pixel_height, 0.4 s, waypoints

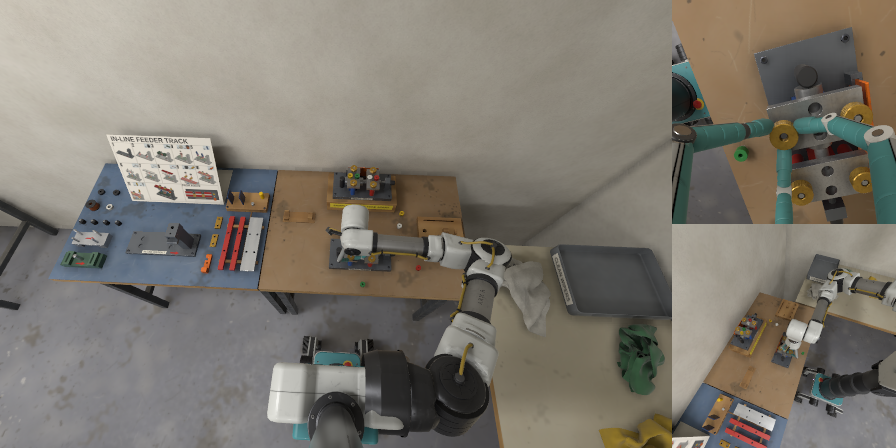R 53 1064 405, 0 100 0, 73 0 68, 22, tips 0 -17 198, 15 8 198, -15 9 199. Base. Camera 1167, 0 89 45, 100 0 0

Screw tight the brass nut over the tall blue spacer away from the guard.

R350255103501549500486t500515495i479491492m519486492 B500500500
